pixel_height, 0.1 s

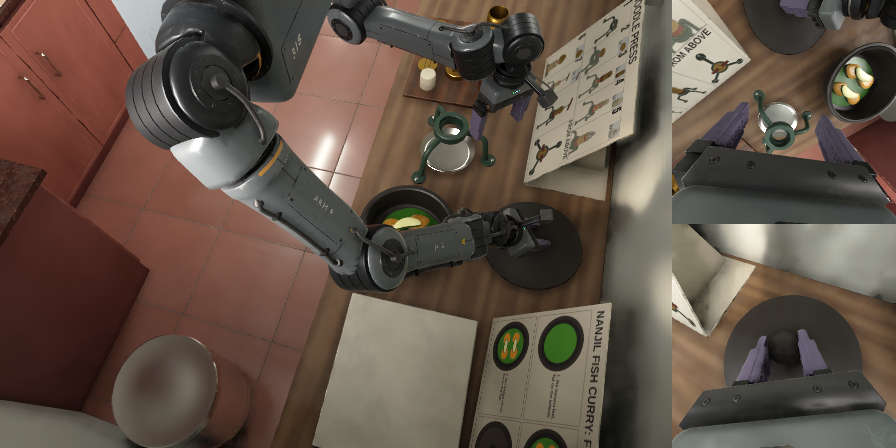R 342 1064 460, 68 70 21, 30 0 -95, 40. L 244 878 643, -3 99 -11, -89 -8 -46, 94. Base. Camera 1120, -10 90 43, 99 11 0

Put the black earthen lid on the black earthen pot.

R538232073500500500488 L496122243 B500500500
